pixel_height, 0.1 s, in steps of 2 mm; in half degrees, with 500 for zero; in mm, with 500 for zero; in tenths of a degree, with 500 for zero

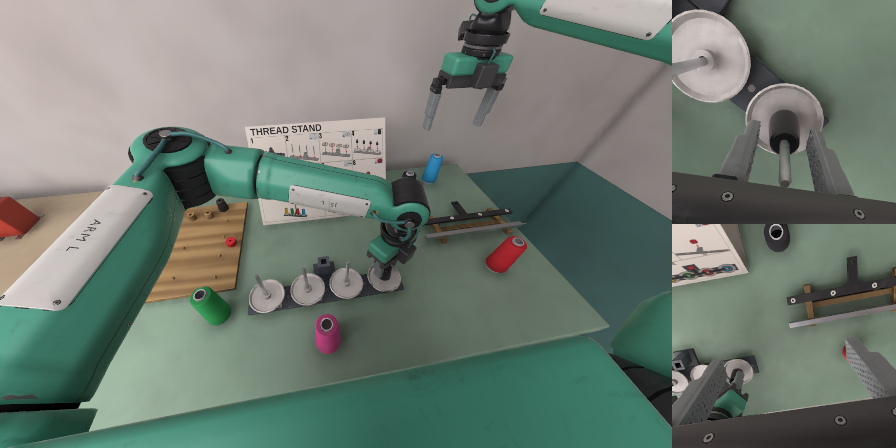R 260 215 500, 0 100 0, 99 0 16, 110. L 121 477 292, -1 100 1, 76 0 65, 44. Base. Camera 1317, 0 74 67, 100 0 0

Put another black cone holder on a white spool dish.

R453120551500500500500 L375255432500493500500
